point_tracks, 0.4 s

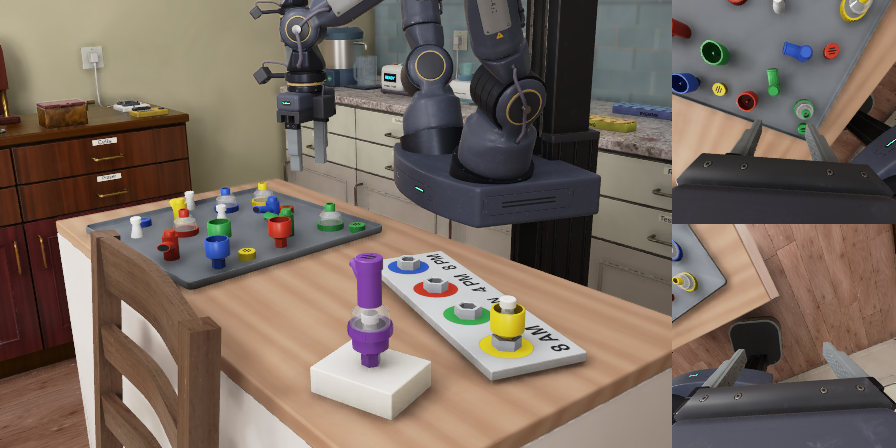R -93 -351 1733, 3 95 30, -25 -28 92, 110. L -47 -112 1286, 3 95 30, 55 -26 79, 62. Base. Camera 421, -3 -95 -30
0: (292.9, 20.9, 1.696)
1: (301.2, 76.5, 1.673)
2: (289.9, 71.1, 1.793)
10: (305.1, 89.9, 1.250)
11: (321.1, 154.7, 1.318)
12: (294.0, 163.8, 1.253)
base: (0.000, 0.000, 0.000)

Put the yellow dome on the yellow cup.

0: (292.9, 21.0, 1.697)
1: (301.2, 76.5, 1.673)
2: (289.8, 71.2, 1.793)
10: (281.9, 92.4, 1.338)
11: (297.9, 152.6, 1.408)
12: (272.3, 161.6, 1.342)
